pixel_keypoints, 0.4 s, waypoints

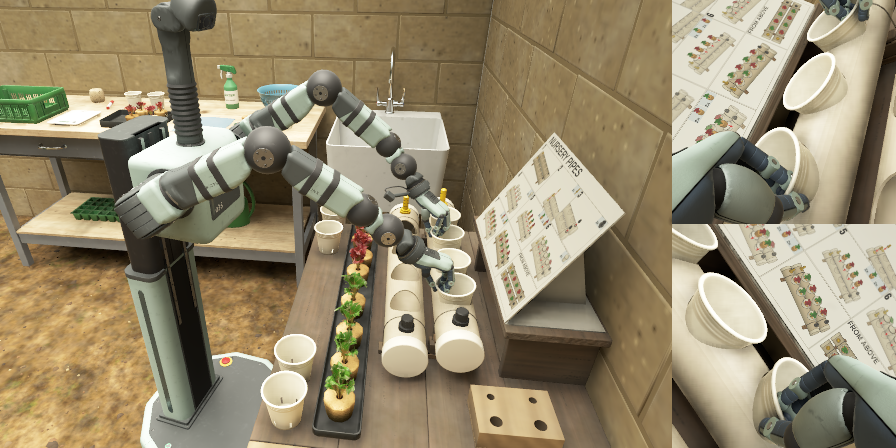R 236 142 1054, 20 86 46, 98 -18 -8, 0, tips 13 30 104, 17 43 106, 3 39 104, -10 40 103. L 267 28 1255, 9 89 45, -79 -21 57, 0, tips 13 -30 105, 18 -42 105, 4 -42 104, -10 -45 102. Base. Camera 796, 0 -87 -50

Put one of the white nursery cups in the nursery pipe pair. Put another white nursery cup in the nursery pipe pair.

R598514492597584493608580492t500499500i500501500m500502500r500502500 L598444492592504494602507491t500502499i500498501m500498500r500498500 B500500500
